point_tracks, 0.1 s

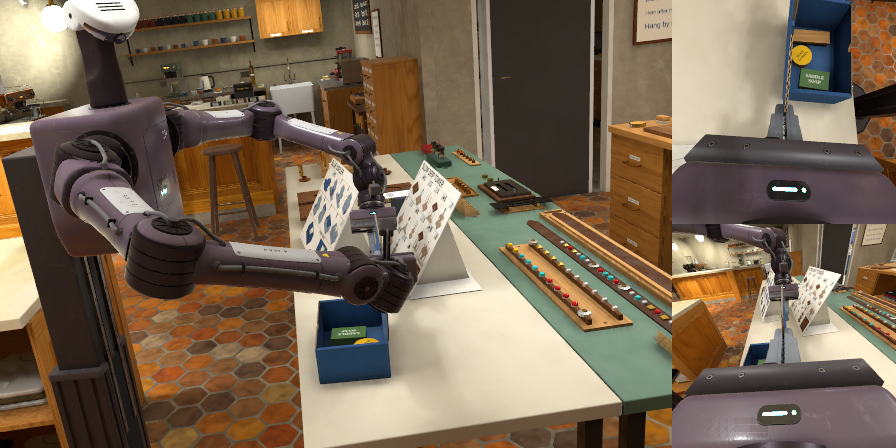R 88 63 1199, 1 -18 98, 100 -9 -3, 2. L 98 82 1488, 7 95 -31, -100 9 3, 2. Base. Camera 687, -11 -95 -30
0: (384.3, 272.1, 1.081)
1: (374.8, 256.3, 1.200)
2: (386.0, 255.4, 1.199)
10: (371.4, 210.3, 1.525)
11: (371.4, 257.9, 1.488)
12: (380.6, 257.1, 1.487)
base: (0.000, 0.000, 0.000)

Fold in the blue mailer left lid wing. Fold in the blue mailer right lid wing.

0: (380.6, 273.4, 1.082)
1: (372.9, 257.7, 1.200)
2: (383.1, 255.4, 1.199)
10: (371.4, 210.1, 1.525)
11: (371.7, 257.6, 1.488)
12: (380.2, 256.9, 1.488)
